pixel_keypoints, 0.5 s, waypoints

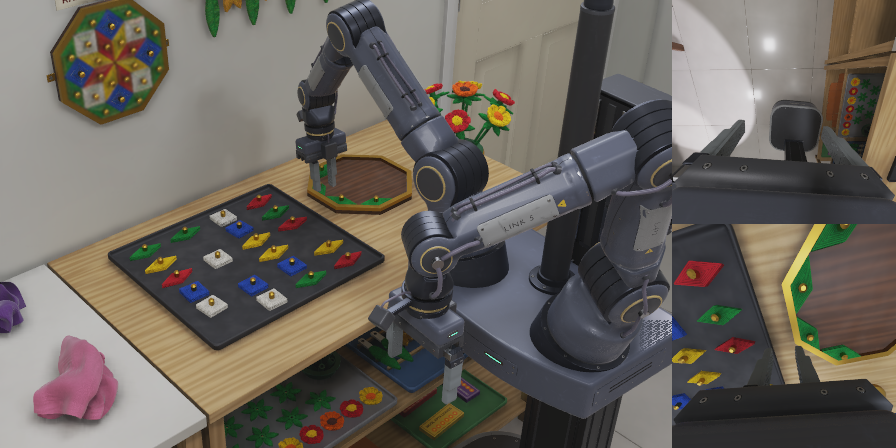R -27 -96 2155, 7 89 46, 84 -30 46, 31. L 124 212 1330, 0 83 55, -59 -45 67, 110. Base. Camera 1189, 0 -83 -55

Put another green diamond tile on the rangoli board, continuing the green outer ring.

R436385502433461499452452499 L588620500556681500614755500 B500500500
